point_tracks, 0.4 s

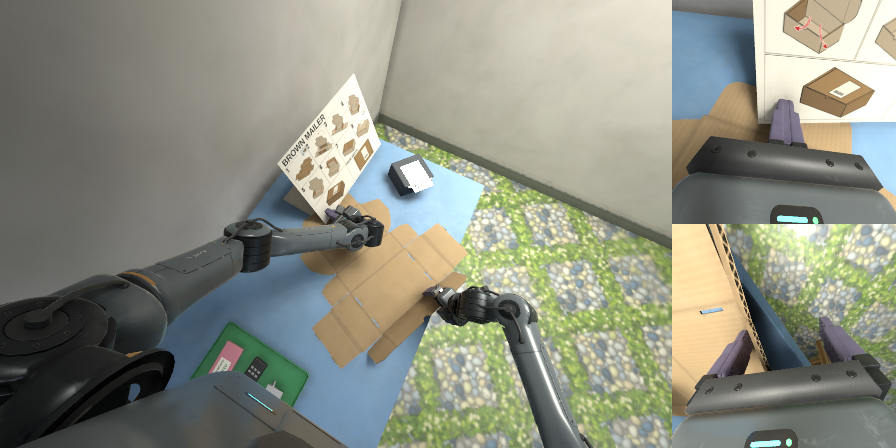R 330 262 825, -7 29 95, 62 76 -19, 94. L -23 -39 912, -61 -32 72, 67 -69 27, 0. Base. Camera 1673, 0 -36 -93
0: (456.7, 304.9, 0.710)
1: (425.3, 289.9, 0.836)
2: (449.8, 319.1, 0.814)
10: (350.7, 222.7, 0.826)
11: (330.4, 210.1, 0.915)
12: (326.6, 213.9, 0.910)
base: (0.000, 0.000, 0.000)

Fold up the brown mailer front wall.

0: (456.2, 309.1, 0.722)
1: (427.7, 296.8, 0.850)
2: (453.2, 326.3, 0.816)
10: (342.7, 219.5, 0.842)
11: (323.3, 207.6, 0.931)
12: (319.5, 211.4, 0.925)
